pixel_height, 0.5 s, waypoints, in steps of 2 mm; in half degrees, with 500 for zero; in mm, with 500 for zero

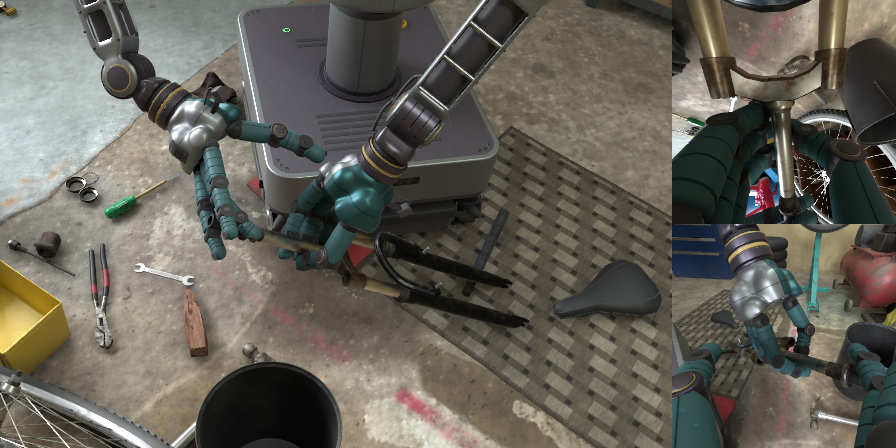R -31 984 911, 83 33 -45, -47 -2 -88, 202, tips 0 -116 232, 37 165 206, 0 116 234, -37 165 205. L 17 1099 850, -49 85 -18, 18 -10 -98, 0, tips 0 12 231, 37 -6 235, 0 -11 235, -37 -2 232. Camera 1402, 5 76 65, 100 -7 0

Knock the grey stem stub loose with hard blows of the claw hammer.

R269191207495505518499t500500500i500499500m500538477r500493507 L311252151500501498501t500483492i500511496m500511495r500504498
